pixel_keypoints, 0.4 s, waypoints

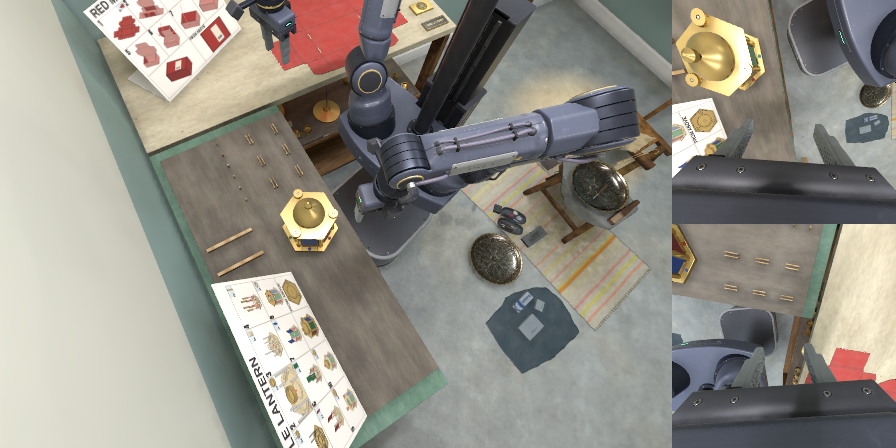R -150 -442 789, -5 34 94, -71 -68 20, 52. L 94 -27 702, -6 32 94, 97 -22 14, 80. Base. Camera 908, 5 -33 -94

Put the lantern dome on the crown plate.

R434172500 L559449495567476496525490497 B500500500
